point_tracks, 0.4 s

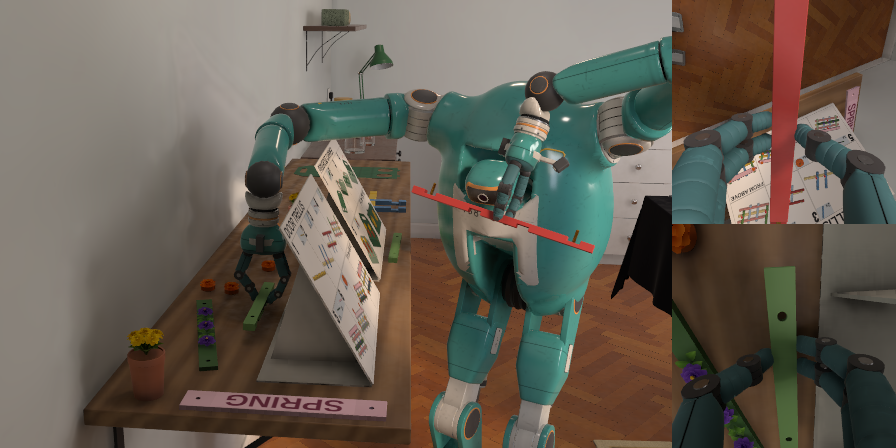R -146 140 1499, -3 97 26, 100 5 -7, 16, tips 0 -16 144, 12 17 146, -12 17 146. L 298 -19 1352, -34 94 1, -35 -12 -93, 16, tips 0 17 145, 12 -17 146, -12 -17 146. Base. Camera 582, 1 -96 -27
0: (262.6, 235.5, 1.468)
1: (253.2, 292.5, 1.500)
2: (270.9, 293.5, 1.498)
3: (0.000, -0.016, 0.144)
4: (0.012, 0.017, 0.146)
5: (-0.012, 0.017, 0.146)
10: (522.5, 149.9, 1.351)
11: (498.2, 211.0, 1.336)
12: (501.1, 213.6, 1.369)
13: (0.000, 0.017, 0.145)
14: (0.012, -0.017, 0.146)
15: (-0.012, -0.017, 0.146)
base: (0.000, 0.000, 0.000)

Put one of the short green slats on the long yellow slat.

0: (261.2, 194.3, 1.508)
1: (245.2, 251.0, 1.521)
2: (255.4, 252.5, 1.527)
3: (0.000, 0.005, 0.134)
4: (0.012, -0.001, 0.139)
5: (-0.012, -0.002, 0.138)
10: (523.0, 149.5, 1.351)
11: (498.8, 211.0, 1.342)
12: (500.5, 212.5, 1.362)
13: (0.000, -0.001, 0.137)
14: (0.012, -0.002, 0.140)
15: (-0.012, -0.003, 0.141)
